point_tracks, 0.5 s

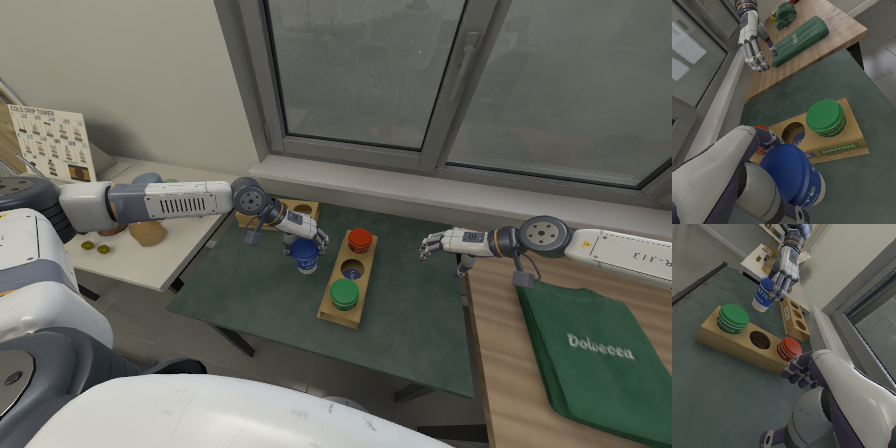R 271 105 583, -12 62 78, -85 -47 25, 73, tips 15 3 125, 21 91 126, 4 91 125, -13 91 122, -27 93 108. L -86 76 626, -1 68 73, -100 6 -7, 74, tips 16 -1 126, 24 -91 126, 6 -89 125, -10 -42 56, -22 -41 51. Base. Camera 1396, 0 -68 -74
0: (465.5, 237.2, 0.489)
1: (456.6, 272.8, 0.571)
2: (422.4, 254.4, 0.594)
3: (0.015, 0.003, 0.125)
4: (0.021, 0.091, 0.126)
5: (0.004, 0.091, 0.125)
6: (-0.013, 0.091, 0.122)
7: (-0.027, 0.093, 0.108)
10: (299.4, 220.5, 0.538)
11: (287.1, 251.2, 0.623)
12: (320.9, 248.9, 0.629)
13: (0.016, -0.001, 0.126)
14: (0.024, -0.091, 0.126)
15: (0.006, -0.089, 0.125)
16: (-0.010, -0.042, 0.056)
17: (-0.022, -0.041, 0.051)
base: (0.000, 0.000, 0.000)

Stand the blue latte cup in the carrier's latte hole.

0: (465.6, 237.3, 0.490)
1: (456.6, 272.8, 0.572)
2: (422.5, 254.4, 0.594)
6: (-0.013, 0.091, 0.121)
10: (346.5, 220.2, 0.546)
11: (330.9, 249.7, 0.633)
12: (358.7, 249.1, 0.635)
13: (0.015, -0.011, 0.127)
14: (0.023, -0.087, 0.126)
15: (0.006, -0.082, 0.124)
16: (-0.011, -0.043, 0.056)
17: (-0.021, -0.040, 0.052)
